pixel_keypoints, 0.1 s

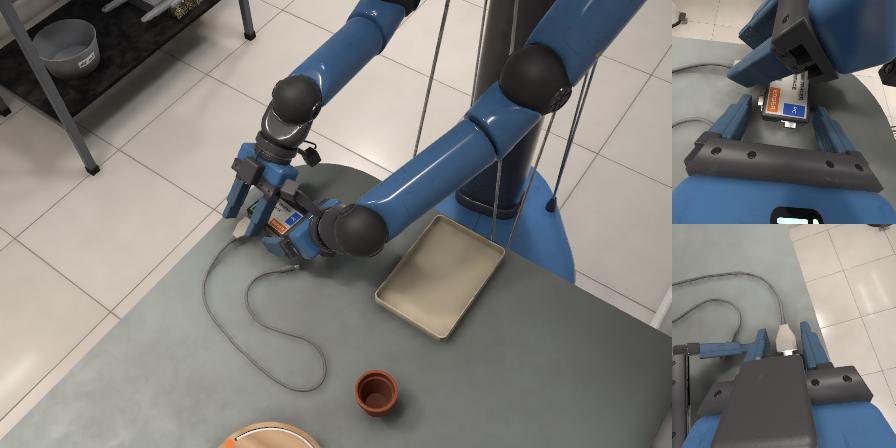R -155 -6 1129, -42 83 35, -72 -55 42, 46. L -76 6 1143, -50 -2 87, 69 -61 38, 86. Camera 958, -5 -57 -82

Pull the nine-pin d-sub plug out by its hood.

R434410510 L489506500468485493441522507
